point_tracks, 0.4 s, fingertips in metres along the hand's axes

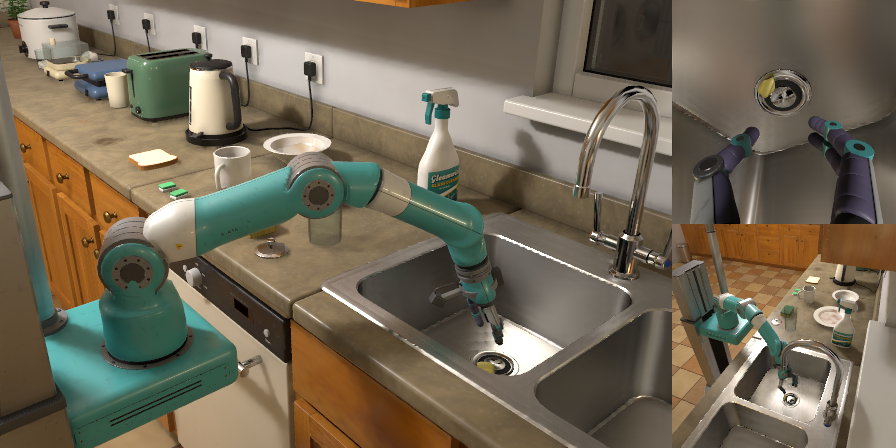R 283 190 1232, 33 83 46, -19 -41 89, 49, tips 0 -33 122, 10 31 123, -10 32 123. Camera 777, 0 -91 -42
0: (474.6, 274.7, 1.177)
1: (497.7, 337.5, 1.201)
2: (482.5, 316.6, 1.263)
3 thumb: (0.000, -0.033, 0.122)
4 index: (0.010, 0.031, 0.123)
5 middle: (-0.010, 0.032, 0.123)

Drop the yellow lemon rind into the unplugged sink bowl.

0: (459.8, 229.6, 1.134)
1: (485.1, 299.3, 1.148)
2: (465.7, 274.0, 1.228)
3 thumb: (0.000, -0.043, 0.122)
4 index: (0.010, 0.042, 0.123)
5 middle: (-0.010, 0.042, 0.123)
